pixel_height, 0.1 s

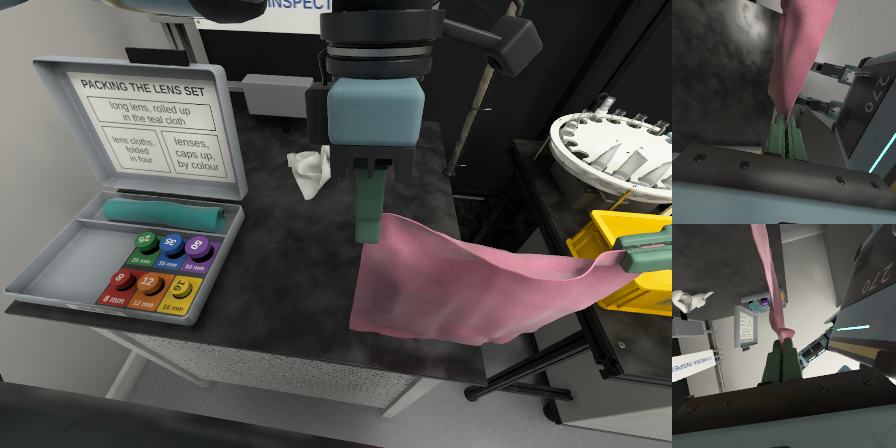R 236 179 121, -91 41 10, -11 0 -99, 2. L 29 190 158, 2 97 -24, -14 -23 -96, 2. Base. Head 8 50. Camera 462, 0 77 64, 100 0 0

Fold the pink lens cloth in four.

R640254281500501501498 L367224273500500501498 B500500500
